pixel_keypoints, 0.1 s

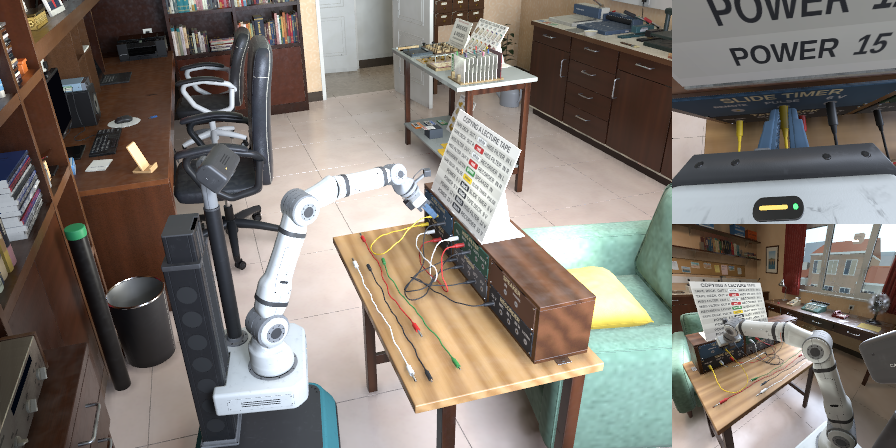R 342 -37 2122, 66 58 47, 23 44 -87, 10. Camera 1862, -7 -88 -47

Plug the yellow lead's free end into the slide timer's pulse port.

R574453500593479503597487497
